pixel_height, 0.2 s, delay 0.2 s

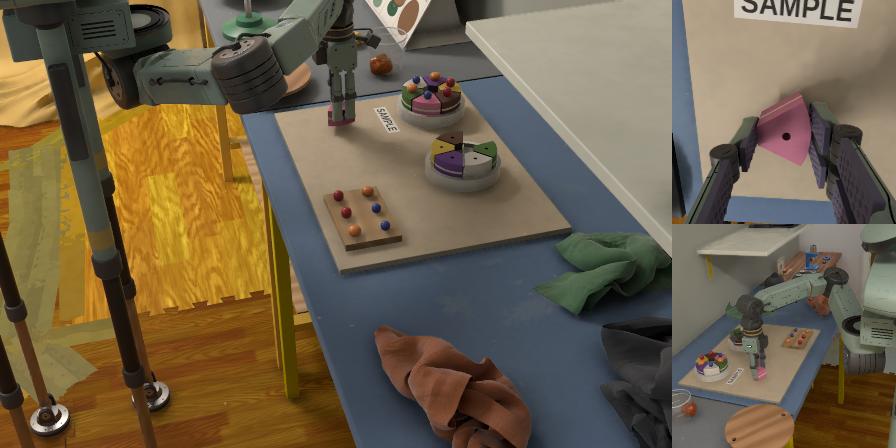R -19 852 1576, 0 100 0, 32 0 -95, 41. Base. Camera 911, -2 59 81, 100 3 0

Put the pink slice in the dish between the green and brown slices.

R366085116500478500490 B500500500
